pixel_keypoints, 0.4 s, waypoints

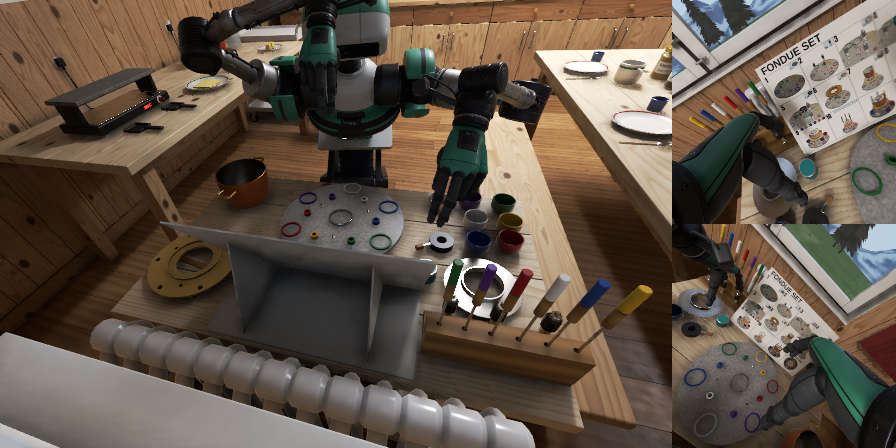R -12 -271 661, 7 74 67, -10 67 -73, 96, tips 15 -12 123, 23 106 124, 6 106 125, -10 40 67, -21 39 60. L 191 -45 575, -13 76 64, 25 -60 76, 96, tips 15 12 123, 23 -106 124, 6 -106 125, -10 -40 66, -21 -39 60. Base. Camera 1261, -7 -74 -67

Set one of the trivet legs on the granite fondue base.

R488220500497300500491330499t500500500i500500500m500500500r500500500l500500500 L602390454592463449590513431t500500500i500500500m500500500r500500500l500500500 B500500500
